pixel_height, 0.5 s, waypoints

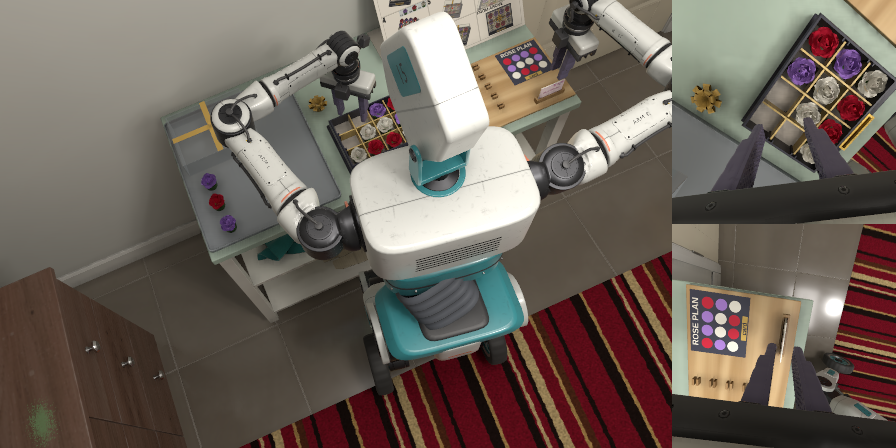R 432 1334 972, -1 100 0, 39 0 -92, 22. L -102 1349 890, 0 100 0, 92 0 -38, 54. Base. Camera 1461, -10 92 39, 99 11 0

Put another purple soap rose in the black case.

R558069127500500500500 L291156113499500500502 B500500500
